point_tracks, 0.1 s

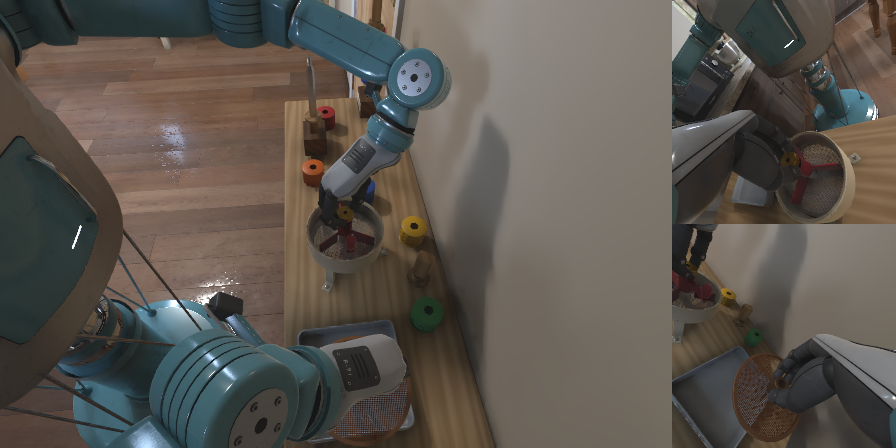R 27 180 403, 0 58 81, 95 -27 19, 14, tips 15 32 124, 23 60 125, 6 61 124. L 15 -19 566, 1 59 81, 79 -50 35, 18, tips 16 -30 124, 24 -63 126, 5 -63 124. Base. Camera 586, -1 -58 -81
0: (365.9, 350.7, 0.305)
1: (345.0, 386.5, 0.400)
2: (372.5, 376.2, 0.406)
3: (0.015, 0.032, 0.124)
4: (0.023, 0.060, 0.125)
5: (0.006, 0.061, 0.124)
10: (345.7, 155.3, 0.469)
11: (353.7, 205.5, 0.573)
12: (335.3, 216.9, 0.559)
13: (0.016, -0.030, 0.124)
14: (0.024, -0.063, 0.126)
15: (0.005, -0.063, 0.124)
base: (0.000, 0.000, 0.000)

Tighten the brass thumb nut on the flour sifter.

0: (366.3, 351.2, 0.305)
1: (350.9, 384.7, 0.400)
2: (367.3, 378.5, 0.404)
3: (0.015, 0.040, 0.122)
4: (0.022, 0.056, 0.124)
5: (0.006, 0.057, 0.122)
10: (345.7, 156.1, 0.468)
11: (350.4, 208.3, 0.569)
12: (338.6, 214.6, 0.562)
13: (0.016, -0.054, 0.115)
14: (0.022, -0.050, 0.121)
15: (0.006, -0.053, 0.120)
base: (0.000, 0.000, -0.001)
